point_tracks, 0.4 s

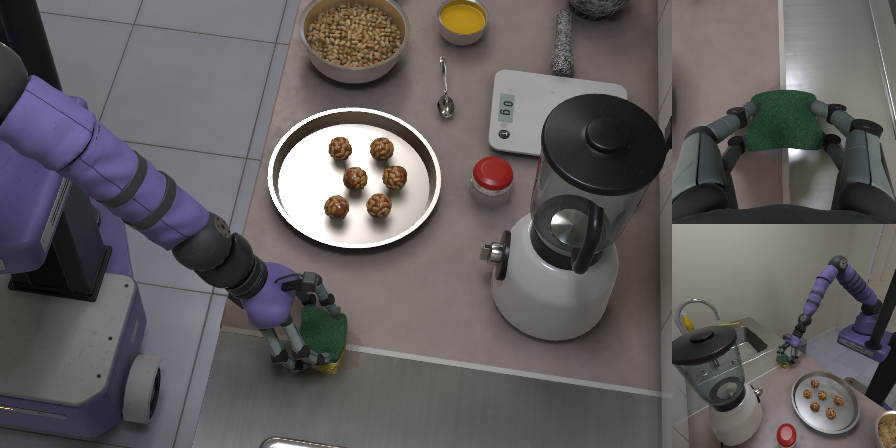R -26 155 1509, 57 53 62, -16 82 -55, 60, tips 19 -38 147, 18 38 147, -18 41 147, -18 -41 147. Camera 2213, 2 -55 -84
0: (264.0, 291.2, 1.434)
1: (321.4, 308.8, 1.531)
2: (311.5, 358.7, 1.487)
3: (0.019, -0.038, 0.147)
4: (0.018, 0.038, 0.147)
5: (-0.018, 0.041, 0.147)
6: (-0.018, -0.041, 0.147)

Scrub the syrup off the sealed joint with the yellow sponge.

0: (305.8, 298.2, 1.431)
1: (359.5, 319.9, 1.524)
2: (352.5, 360.4, 1.489)
3: (0.018, -0.035, 0.146)
4: (0.018, 0.034, 0.147)
5: (-0.018, 0.034, 0.147)
6: (-0.018, -0.035, 0.147)
